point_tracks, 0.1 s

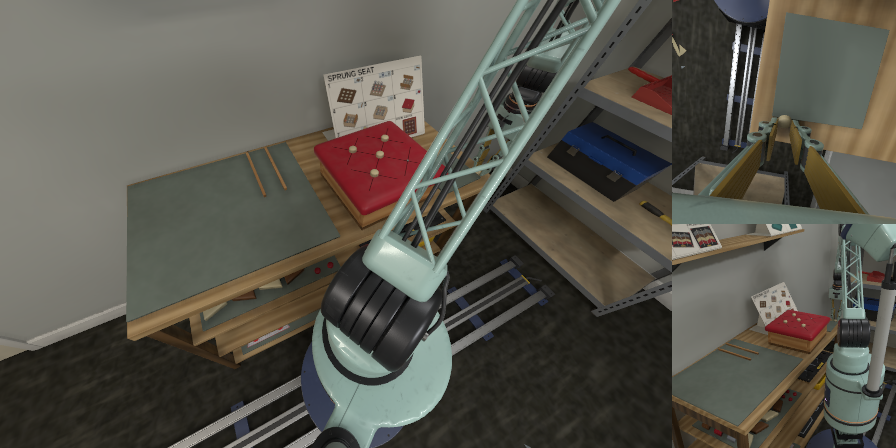R 560 -219 968, 0 59 81, -49 -71 51, 25. Base. Head -58 54. Camera 687, 0 -59 -81
0: (497.4, 139.1, 0.871)
1: (485.7, 169.4, 0.957)
2: (476.5, 162.5, 0.980)
base: (0.000, 0.000, 0.000)
head: (-1.012, 0.944)

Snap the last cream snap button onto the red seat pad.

0: (498.0, 137.7, 0.865)
1: (485.6, 167.8, 0.953)
2: (477.5, 161.8, 0.973)
